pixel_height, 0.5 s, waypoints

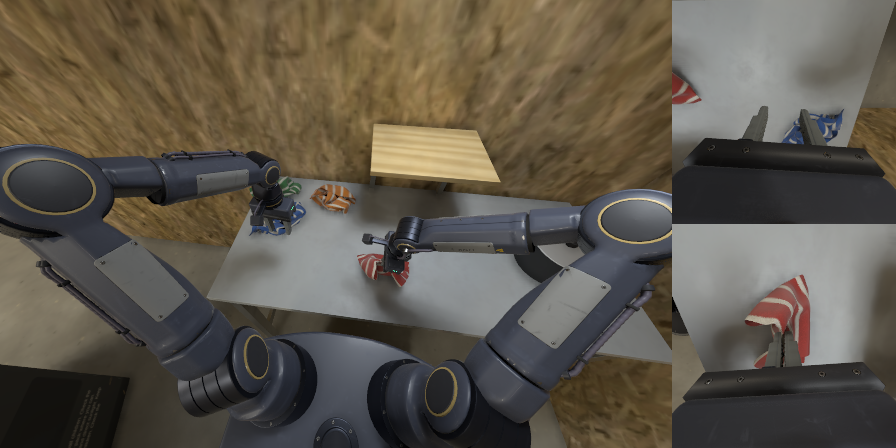R 158 646 347, -7 98 21, 14 -20 97, 3. L -171 548 409, 0 100 0, -97 0 23, 45. Base. Head 8 52. Camera 730, 0 79 61, 100 0 0

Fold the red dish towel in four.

R383272061516502488497 B500500500 E499500
